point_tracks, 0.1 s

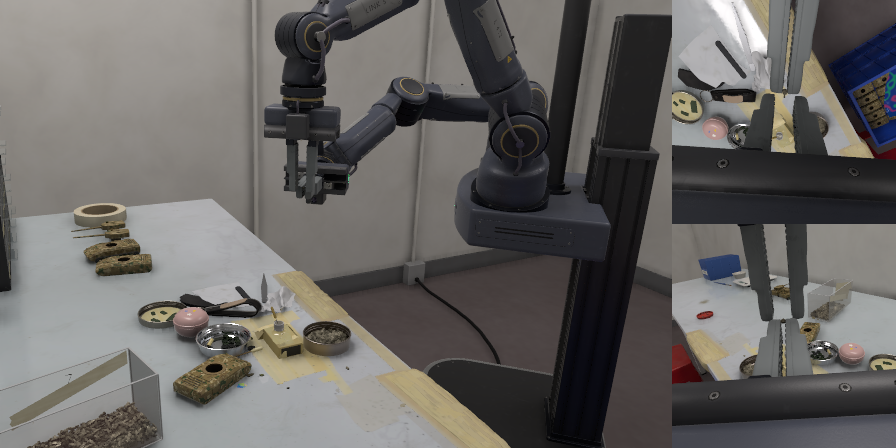R -51 -54 961, -17 30 -94, -98 -8 15, 3. L -54 -65 932, -3 95 31, 99 8 -15, 16. Camera 426, 3 -95 -31
0: (318.4, 173.8, 1.073)
1: (310.8, 190.5, 0.959)
2: (297.1, 189.5, 0.962)
10: (302.0, 105.9, 0.895)
11: (312.1, 182.9, 0.930)
12: (290.1, 181.3, 0.935)

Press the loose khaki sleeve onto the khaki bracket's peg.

0: (318.4, 173.8, 1.073)
1: (310.0, 190.4, 0.959)
2: (298.0, 189.5, 0.962)
10: (300.9, 109.0, 0.878)
11: (311.4, 187.3, 0.913)
12: (288.8, 185.9, 0.917)
